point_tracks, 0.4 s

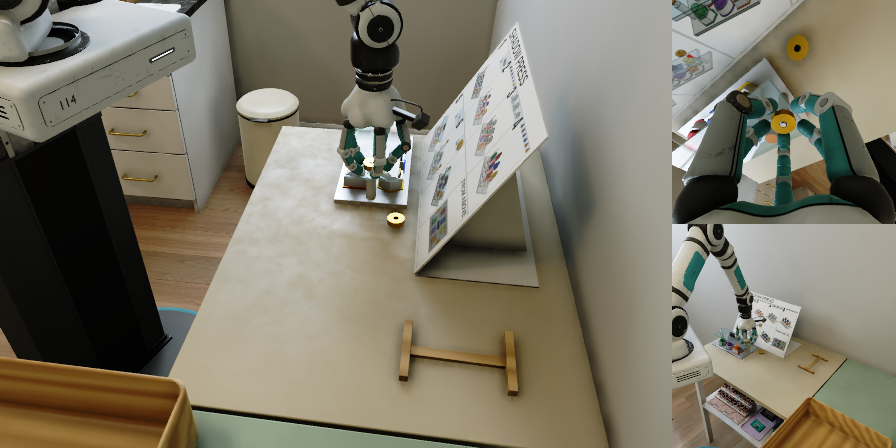R 63 -108 1018, 1 78 62, -99 -8 11, 35, tips 0 -26 146, 25 -8 147, 15 21 147, -15 20 147, -25 -8 147. Base. Camera 1418, -1 -78 -62
0: (372.6, 99.5, 0.943)
1: (386.4, 162.9, 1.015)
2: (355.0, 160.9, 1.021)
3: (0.000, -0.026, 0.146)
4: (0.025, -0.008, 0.147)
5: (0.015, 0.021, 0.147)
6: (-0.015, 0.020, 0.147)
7: (-0.025, -0.008, 0.147)
base: (0.000, 0.000, 0.000)

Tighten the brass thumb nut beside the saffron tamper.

0: (372.7, 98.7, 0.941)
1: (379.0, 163.4, 1.010)
2: (362.9, 158.5, 1.023)
3: (0.000, -0.019, 0.146)
4: (0.018, -0.006, 0.146)
5: (0.010, 0.015, 0.146)
6: (-0.010, 0.014, 0.146)
7: (-0.017, -0.005, 0.146)
